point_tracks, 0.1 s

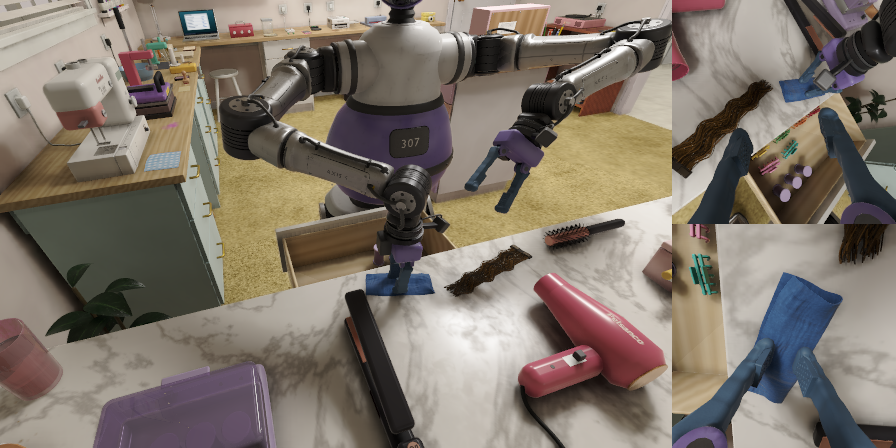R 125 112 675, 4 79 61, 13 60 -79, 22. L 300 -57 658, -52 85 6, -83 -48 -29, 70. Camera 694, -3 -79 -61
0: (402.1, 232.5, 0.602)
1: (394.2, 271.1, 0.692)
2: (399.9, 286.3, 0.659)
10: (521.5, 140.8, 0.651)
11: (471.5, 182.2, 0.645)
12: (503.3, 205.3, 0.672)

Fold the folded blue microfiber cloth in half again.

0: (403.9, 234.0, 0.599)
1: (397.3, 272.6, 0.689)
2: (399.9, 288.0, 0.656)
10: (521.6, 140.8, 0.651)
11: (471.6, 182.2, 0.645)
12: (503.4, 205.3, 0.672)
